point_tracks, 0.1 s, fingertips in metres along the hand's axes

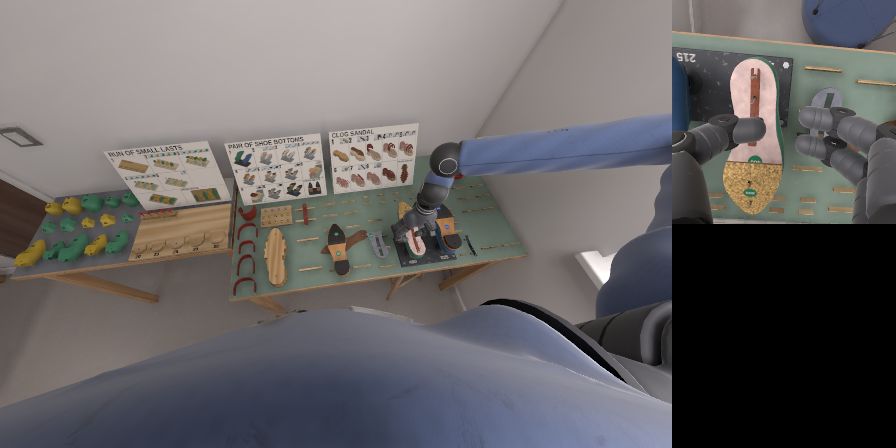R 286 47 871, 1 55 84, -99 15 -9, 29, tips 0 -29 158, 15 23 160, -15 23 160. Base. Camera 943, 0 -49 -87
0: (418.0, 217.7, 0.770)
1: (414.6, 234.2, 0.873)
2: (402.6, 236.1, 0.869)
3 thumb: (0.000, -0.029, 0.158)
4 index: (0.015, 0.023, 0.160)
5 middle: (-0.015, 0.023, 0.160)
base: (0.000, 0.000, 0.000)

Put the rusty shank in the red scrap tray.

0: (421.1, 218.7, 0.770)
1: (416.7, 234.5, 0.874)
2: (405.6, 236.2, 0.870)
3 thumb: (0.000, -0.025, 0.158)
4 index: (0.015, 0.022, 0.160)
5 middle: (-0.015, 0.022, 0.160)
